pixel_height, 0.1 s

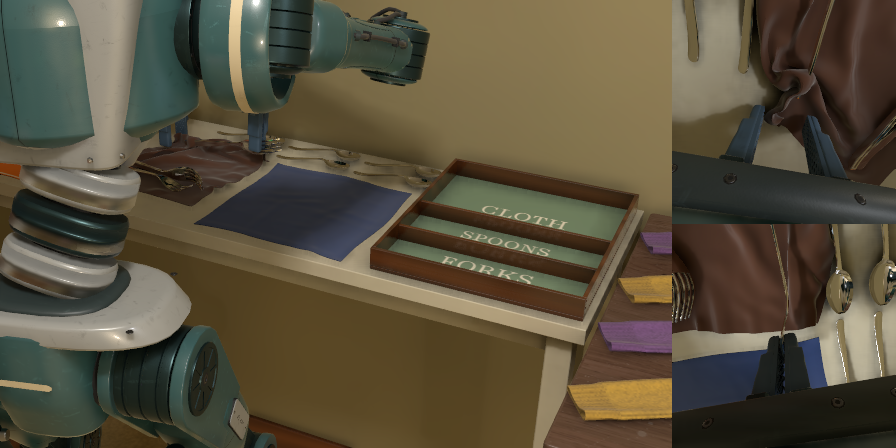R -124 667 1559, -7 100 3, 43 0 91, 4. L -279 694 1656, 0 100 -1, -43 -1 -90, 40. Base. Camera 719, 0 46 89, 100 -1 0

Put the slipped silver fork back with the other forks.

R256141052500500500501 L173138016500500500500 B500500500
